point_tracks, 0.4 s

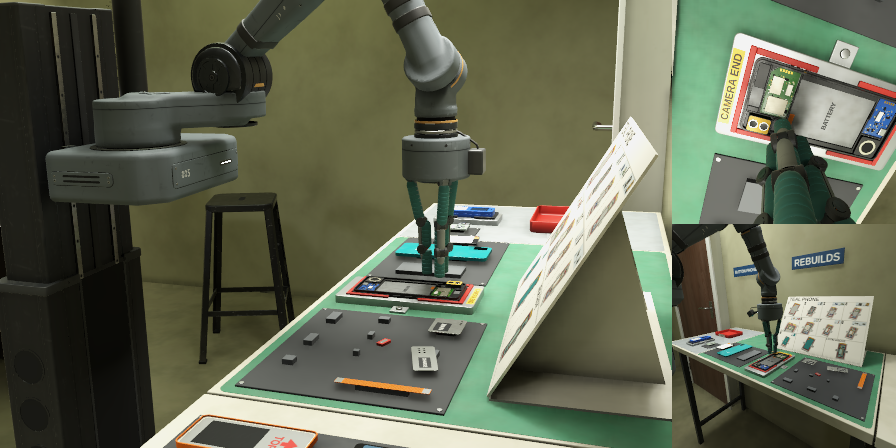R 153 65 1138, 3 98 21, -76 16 -62, 14. Base. Camera 358, -3 -98 -22
0: (435.2, 187.9, 1.113)
1: (443.0, 263.4, 1.148)
2: (428.1, 267.7, 1.127)
base: (0.000, 0.000, 0.000)

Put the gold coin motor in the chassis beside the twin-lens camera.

0: (434.0, 190.4, 1.113)
1: (441.6, 265.9, 1.148)
2: (427.7, 270.0, 1.129)
